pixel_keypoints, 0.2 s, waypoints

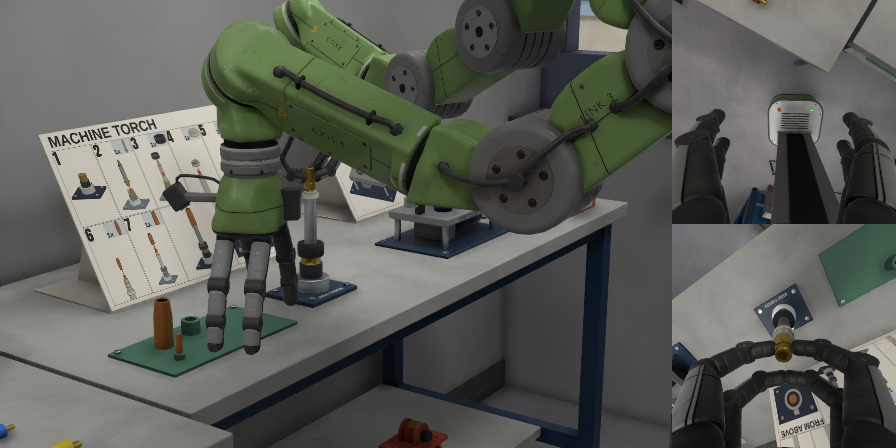R -49 -68 1793, 1 97 25, -91 11 -41, 12, tips 18 -14 130, 18 14 131, -18 7 131, -18 -4 131. L -83 93 1149, 1 97 25, 21 -24 95, 126, tips 18 74 147, 18 -74 147, -18 -74 147, -18 74 147. Base. Camera 1363, -1 -97 -25

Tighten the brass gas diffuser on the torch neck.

R478325498484437492473434505t500511494i500483491m500484489r500517489 L415464499437602499398671499 B500501500
